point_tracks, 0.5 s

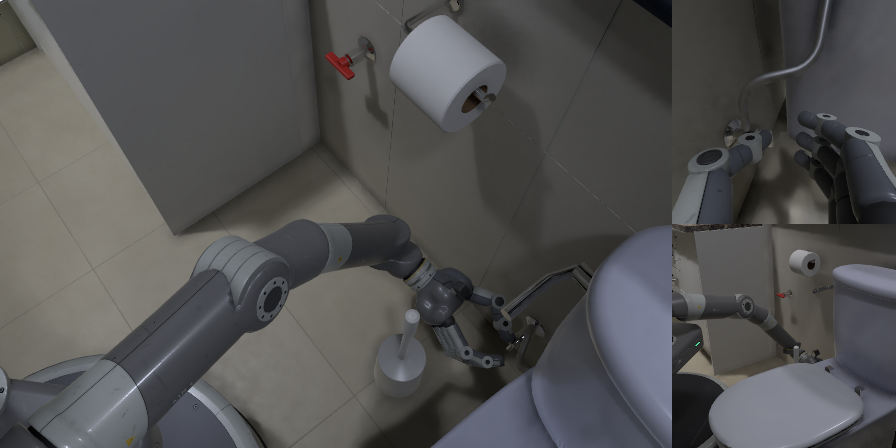R 292 221 1118, 73 68 3, -65 72 -24, 31, tips 0 -28 176, 30 26 178, 0 26 178, -30 26 178. Camera 1297, -3 -45 -89
0: (446.5, 299.3, 1.114)
1: (502.4, 332.7, 1.124)
2: (486.0, 354.2, 1.112)
3: (0.000, -0.028, 0.176)
4: (0.030, 0.026, 0.178)
5: (0.000, 0.026, 0.178)
6: (-0.030, 0.026, 0.178)

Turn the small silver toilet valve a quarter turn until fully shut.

0: (460.3, 313.0, 1.095)
1: (512.8, 347.1, 1.118)
2: (495.8, 368.9, 1.105)
